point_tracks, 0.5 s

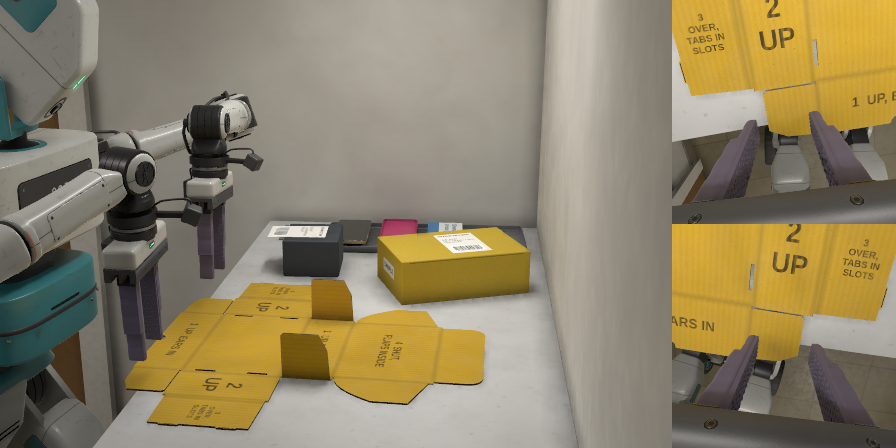R -277 171 1365, 3 94 34, -17 34 -93, 56. L -221 77 1682, 0 98 21, -17 21 -96, 56. Base. Camera 1411, -1 -96 -28
0: (136.6, 263.8, 1.324)
1: (153.8, 328.8, 1.400)
2: (135.3, 352.4, 1.329)
10: (209.8, 200.3, 1.656)
11: (205.4, 271.6, 1.645)
12: (217.8, 260.8, 1.718)
base: (0.000, 0.000, 0.000)

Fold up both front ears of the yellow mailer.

0: (139.3, 294.0, 1.337)
1: (155.7, 356.6, 1.413)
2: (137.5, 381.5, 1.343)
10: (210.4, 225.1, 1.669)
11: (205.6, 295.9, 1.658)
12: (217.9, 284.2, 1.731)
